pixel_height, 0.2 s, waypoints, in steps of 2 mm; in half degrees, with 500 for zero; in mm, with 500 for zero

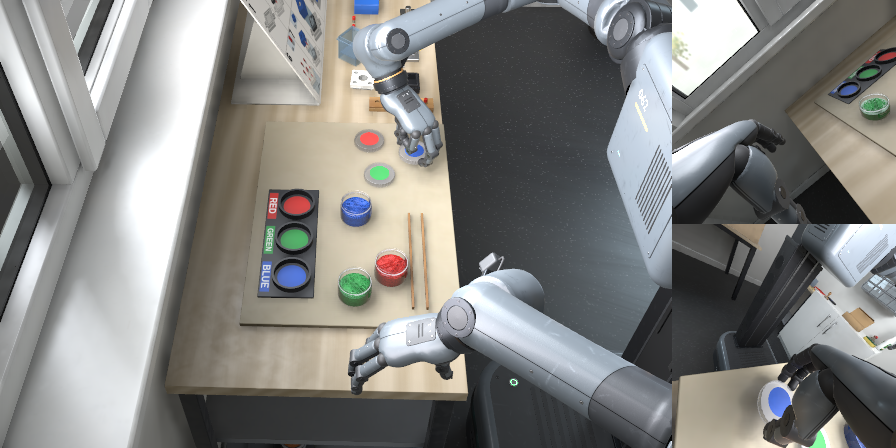R 153 1018 1066, 1 100 -2, 64 -2 -77, 52, tips 16 8 124, 26 77 125, 6 76 124, -13 40 59. L 88 907 519, -1 100 0, 100 1 -8, 96, tips 17 13 122, 29 -106 123, 6 -107 125, -18 -107 121. Camera 1818, 0 76 65, 100 0 0

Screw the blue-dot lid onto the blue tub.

R407147412500501500486t502526497i499488498m500489497r500500499 L402368456
